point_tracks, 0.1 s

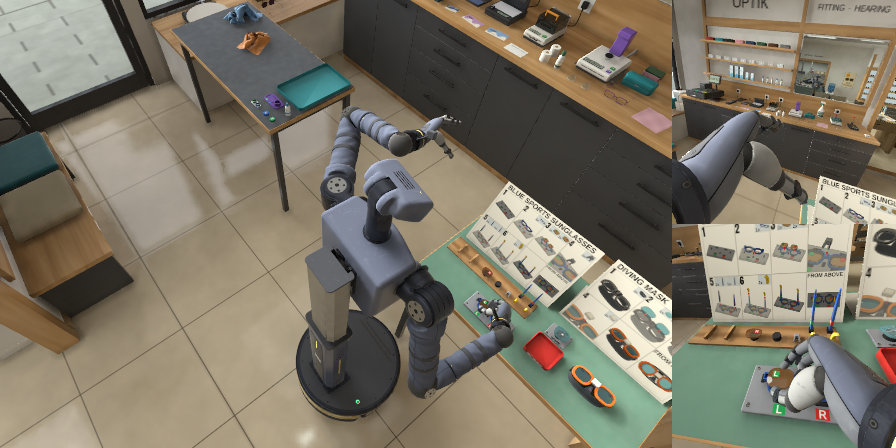R 576 310 1577, -31 -5 95, 88 -38 27, 18, tips 15 24 124, 15 69 125, 7 45 63, -10 42 56, -22 42 51. L 387 -280 1356, 81 31 49, -24 95 -20, 96, tips 15 12 123, 21 -106 124, 4 -106 125, -13 -107 122, -28 -104 102. Base. Camera 2372, 1 -55 -83
0: (508.0, 312.1, 1.463)
1: (481.9, 306.2, 1.572)
2: (489.7, 301.9, 1.582)
3: (0.015, 0.024, 0.124)
4: (0.015, 0.069, 0.125)
5: (0.007, 0.045, 0.063)
6: (-0.010, 0.042, 0.056)
7: (-0.022, 0.042, 0.051)
10: (427.0, 121.9, 1.297)
11: (449.5, 153.9, 1.344)
12: (455.9, 121.8, 1.367)
13: (0.015, 0.012, 0.123)
14: (0.021, -0.106, 0.124)
15: (0.004, -0.106, 0.125)
16: (-0.013, -0.107, 0.122)
17: (-0.028, -0.104, 0.102)
base: (0.000, 0.000, 0.000)

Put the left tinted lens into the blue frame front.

0: (507.7, 313.0, 1.467)
1: (483.1, 306.2, 1.578)
2: (487.8, 303.6, 1.584)
3: (0.016, 0.033, 0.122)
4: (0.016, 0.061, 0.123)
10: (427.1, 121.9, 1.297)
11: (449.6, 153.8, 1.344)
12: (456.0, 121.8, 1.368)
